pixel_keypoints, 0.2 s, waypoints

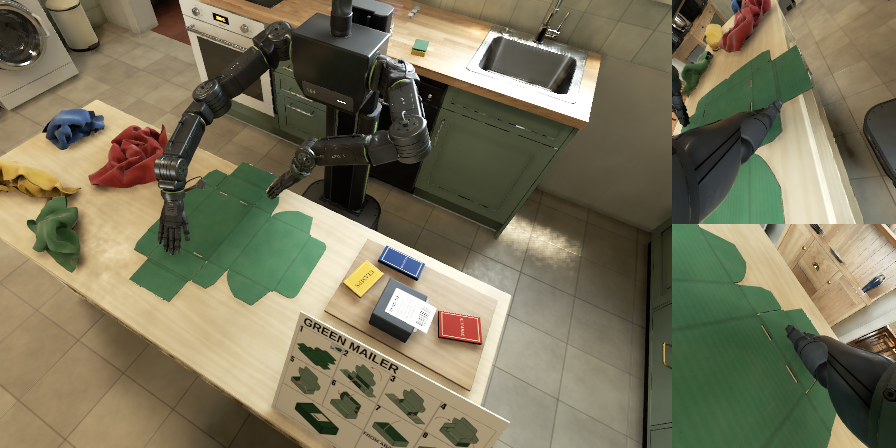R -466 19 1100, -4 51 86, -9 85 -51, 24, tips 46 87 62, 22 121 81, 4 126 89, -14 120 85, -34 103 72. L -135 -107 1194, 19 59 78, 98 -4 -21, 25, tips 47 -88 62, 22 -121 81, 4 -129 86, -15 -122 82, -34 -104 70. Base. Camera 1769, 5 -59 -81

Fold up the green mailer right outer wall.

R338483516354504516348525513t500500500i500501499m500503496r500502497l500500500 L448420515463456515454458513t500500500i500499499m500500501r499500500l500500500 B500500500
